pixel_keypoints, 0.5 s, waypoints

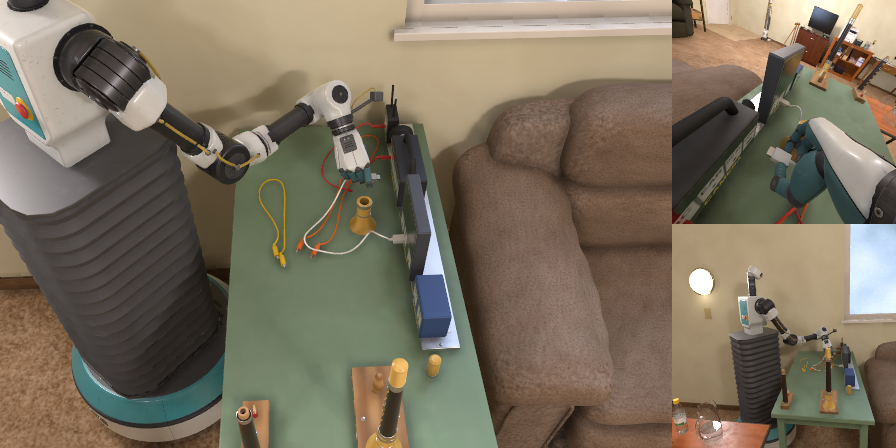R 81 -109 1529, 31 62 72, 14 72 -68, 7, tips 20 32 107, 18 62 108, 6 45 62, -11 44 56, -22 42 51. Base. Camera 1922, 1 -65 -76

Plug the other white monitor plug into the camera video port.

R528401512542447509542455513t500510495i502490495m500500500r500500500l500500500 B500500500
